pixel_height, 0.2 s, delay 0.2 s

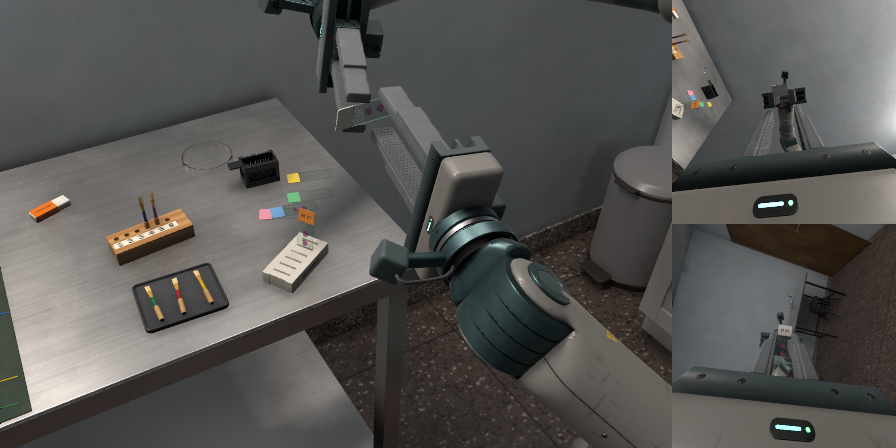R 13 353 615, 8 9 -99, -13 99 8, 25. L 48 359 601, -32 -12 94, 13 -99 -8, 38. Camera 678, -1 64 77, 100 2 0

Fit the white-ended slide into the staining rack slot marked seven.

R351108325504468498497 L378128319500502500500
